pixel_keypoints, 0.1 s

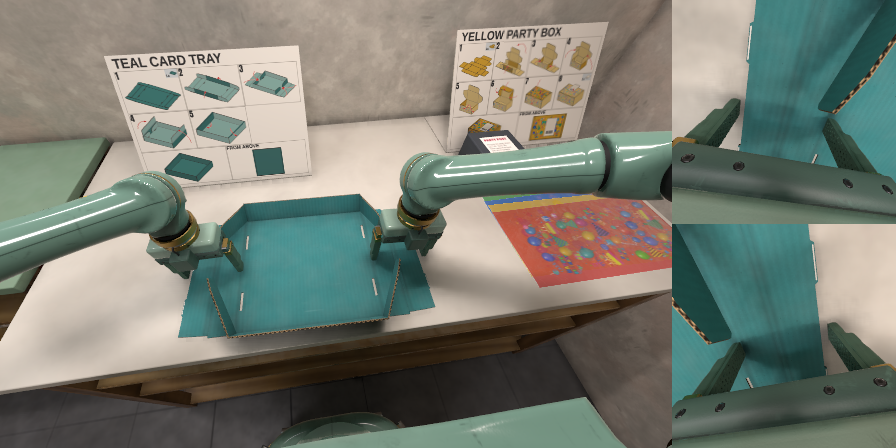R 135 60 578, -4 61 79, 99 -7 10, 100. L -254 92 552, 6 59 80, 99 -13 2, 100. Base. Head -8 53. Camera 1292, 0 -60 -80

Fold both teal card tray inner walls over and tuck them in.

R575487501531544499588537501 L348517502407560501349572501 B500500500 E500500
